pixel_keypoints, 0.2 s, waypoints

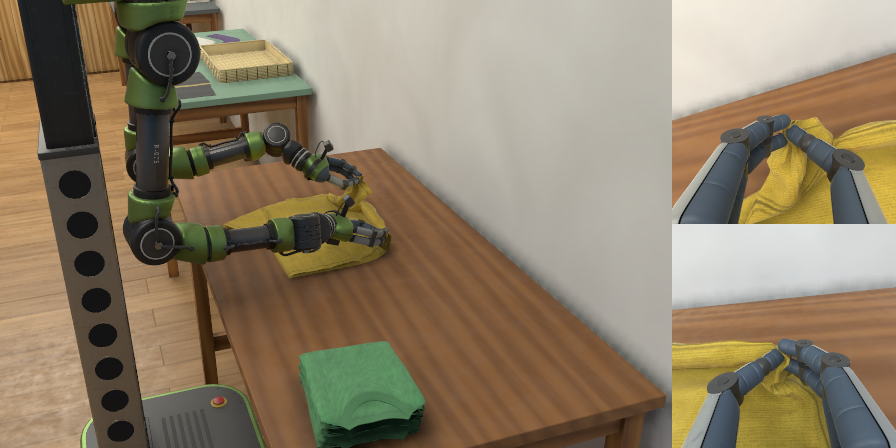R 109 25 1864, 90 16 40, 31 40 -86, 0, tips 0 -8 144, 12 3 146, -12 4 145. L 50 -126 2075, 88 22 41, 15 70 -69, 0, tips 0 11 144, 12 -2 147, -12 -2 145. Base. Camera 876, -3 -90 -43

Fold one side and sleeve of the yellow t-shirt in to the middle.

R497505500540513500543518500t500530480i500475485m500476486 L472421500512438500511431500t500469480i500527483m500523485 B500500500
